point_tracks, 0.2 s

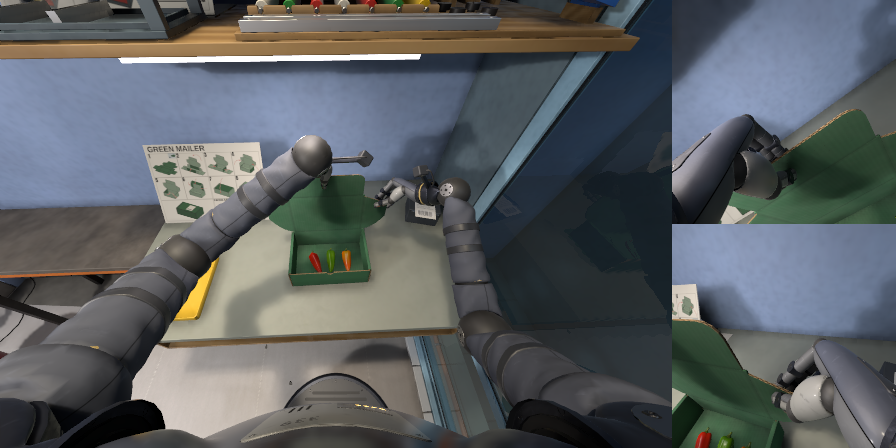R 129 -68 699, -71 48 52, -5 -77 64, 0, tips 15 38 124, 20 51 126, 4 51 125, -13 50 122, -27 49 109. L -34 -117 629, -1 50 87, 4 87 -50, 0, tips 15 -37 124, 20 -50 125, 4 -51 125, -13 -50 122, -28 -52 109. Base. Head 0 50. Camera 704, 0 -64 -77
0: (410.2, 178.7, 0.636)
1: (376.8, 203.4, 0.692)
2: (375.8, 198.9, 0.705)
3: (0.015, 0.038, 0.124)
4: (0.020, 0.051, 0.126)
5: (0.004, 0.051, 0.125)
6: (-0.013, 0.050, 0.122)
7: (-0.027, 0.049, 0.109)
10: (321.2, 147.6, 0.524)
11: (323.1, 184.1, 0.624)
12: (323.0, 178.6, 0.633)
13: (0.015, -0.037, 0.124)
14: (0.020, -0.050, 0.125)
15: (0.004, -0.051, 0.125)
16: (-0.013, -0.050, 0.122)
17: (-0.028, -0.052, 0.109)
base: (0.000, 0.000, 0.000)
head: (-0.001, 0.874)

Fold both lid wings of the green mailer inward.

0: (410.3, 178.8, 0.636)
1: (376.9, 203.4, 0.692)
2: (375.9, 198.9, 0.705)
3: (0.018, 0.061, 0.115)
4: (0.019, 0.038, 0.121)
5: (0.004, 0.047, 0.122)
6: (-0.013, 0.046, 0.120)
10: (321.0, 156.1, 0.512)
11: (323.0, 187.1, 0.620)
12: (322.8, 180.9, 0.627)
13: (0.017, -0.060, 0.115)
14: (0.020, -0.041, 0.121)
15: (0.004, -0.045, 0.122)
16: (-0.012, -0.046, 0.120)
17: (-0.027, -0.049, 0.109)
